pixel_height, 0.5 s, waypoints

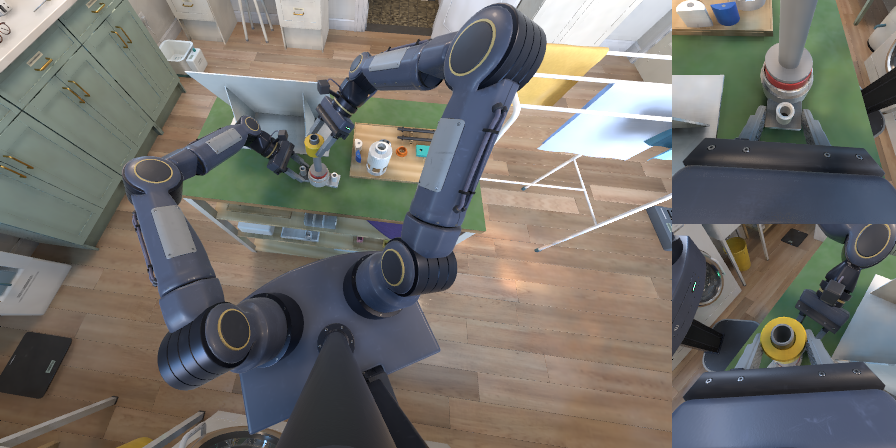R -62 524 469, -62 70 -35, -50 0 87, 57. L -120 680 485, 69 71 -17, -24 0 -97, 51. Base. Camera 698, 0 92 38, 100 0 0

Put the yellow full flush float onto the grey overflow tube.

R316161097500502500490 L302172016500502500490 B500500500
